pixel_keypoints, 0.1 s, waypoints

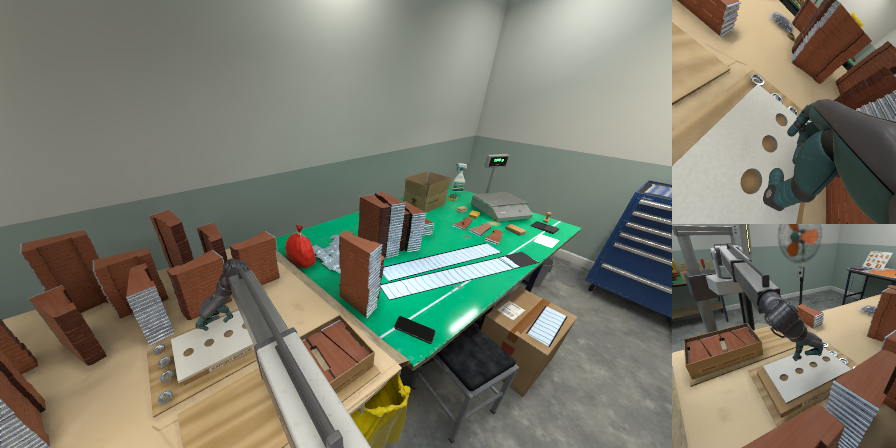R -441 376 982, 1 88 47, -82 27 -49, 29, tips 15 15 107, 16 81 108, 6 37 87, -9 31 79, -18 32 70. Base. Camera 904, 0 -88 -48

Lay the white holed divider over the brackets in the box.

R375626520387658516376665522t500500500m500499501r500500499l501501500 B501500500
